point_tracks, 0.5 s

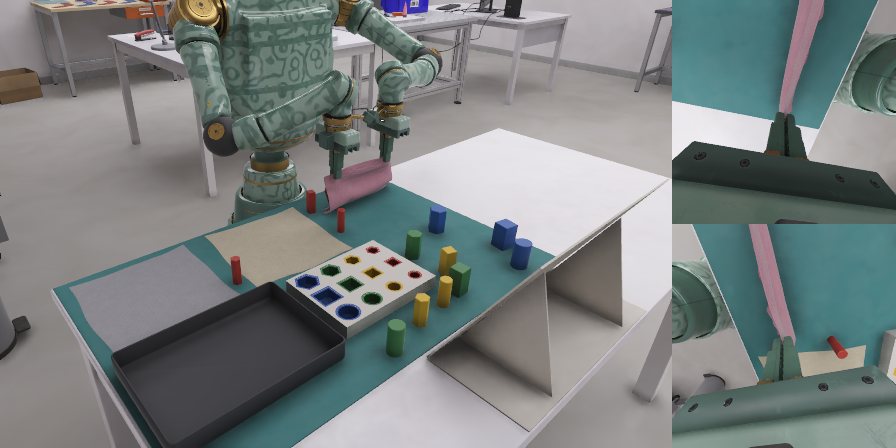R 0 -127 1262, -3 86 51, 66 40 -63, 2. L 133 -182 1365, -4 86 52, -66 -41 63, 2. Base. Camera 1367, 1 -87 -49
0: (336.4, 126.3, 1.200)
1: (332.0, 170.8, 1.269)
2: (337.8, 173.7, 1.255)
10: (388.1, 112.5, 1.303)
11: (381.2, 154.2, 1.372)
12: (387.1, 156.9, 1.358)
base: (0.000, 0.000, 0.000)

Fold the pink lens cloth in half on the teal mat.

0: (349.0, 142.7, 1.185)
1: (341.5, 185.4, 1.257)
2: (346.9, 188.8, 1.246)
10: (400.5, 127.2, 1.287)
11: (390.2, 166.9, 1.362)
12: (397.0, 170.7, 1.347)
